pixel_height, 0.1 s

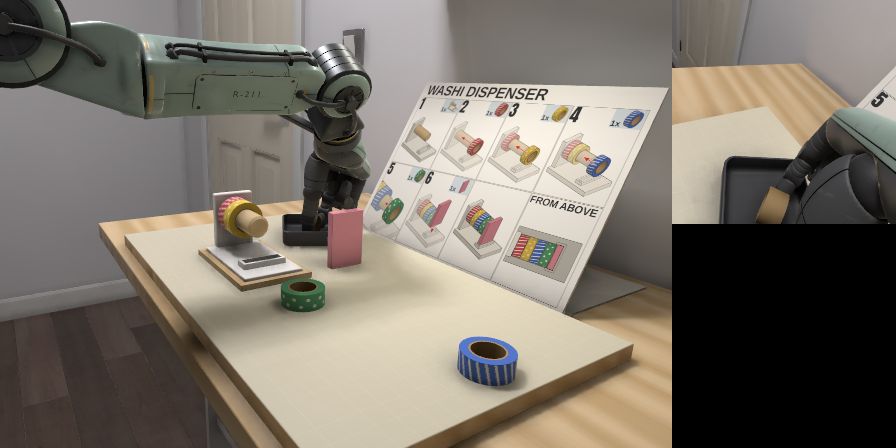R -25 217 800, -24 97 10, 38 0 92, 18, tips 20 29 149, 21 80 150, 8 54 76, -13 52 68. Camera 263, 1 27 96, 100 -3 0

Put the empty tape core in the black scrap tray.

R316220046500500500501t500499500i500499500m500500500r500500500
